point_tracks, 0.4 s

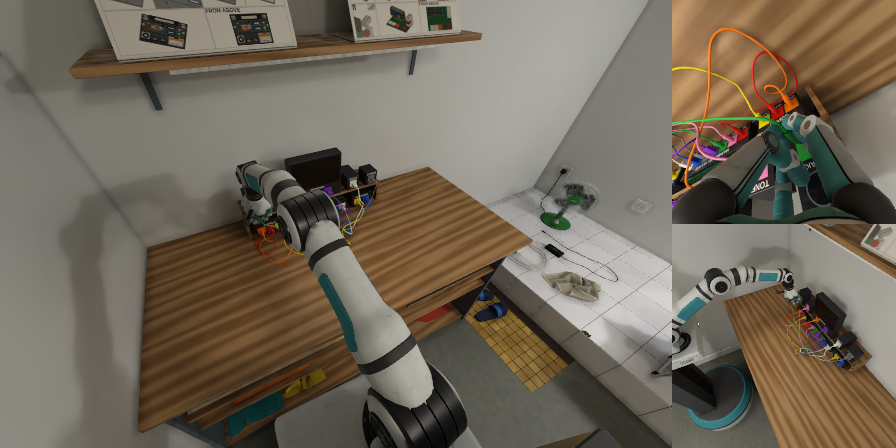R -297 -18 1020, -12 55 83, -45 -78 45, 27, tips 0 28 100, 9 -3 148, 12 14 148, -11 14 148, -9 -3 148. Base. Camera 835, 0 -73 -68
0: (254.9, 199.2, 0.921)
1: (260.9, 222.9, 1.010)
2: (257.1, 213.8, 1.031)
3: (0.000, 0.028, 0.100)
4: (0.009, -0.003, 0.148)
5: (0.012, 0.014, 0.148)
6: (-0.011, 0.014, 0.148)
7: (-0.009, -0.003, 0.148)
base: (0.000, 0.000, 0.000)

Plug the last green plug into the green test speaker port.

0: (254.0, 197.9, 0.928)
1: (259.4, 220.1, 1.020)
2: (256.8, 213.9, 1.034)
4: (0.001, 0.000, 0.143)
5: (0.004, 0.009, 0.145)
6: (-0.003, 0.008, 0.143)
7: (0.000, 0.000, 0.143)
